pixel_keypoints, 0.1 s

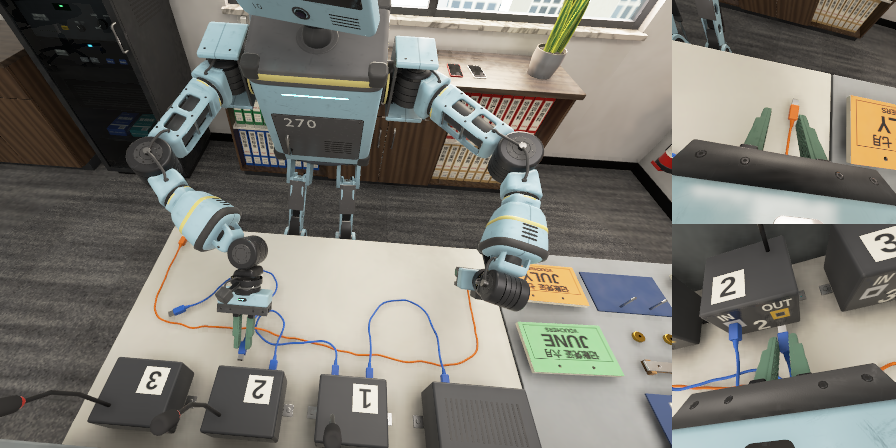R -212 269 712, -8 99 7, -100 -8 2, 15. L 354 134 847, 5 -1 100, 99 11 -5, 36. Base. Camera 789, 3 -64 -77

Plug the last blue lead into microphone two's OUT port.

R408604492409682492400681491 L647585500 B500500500
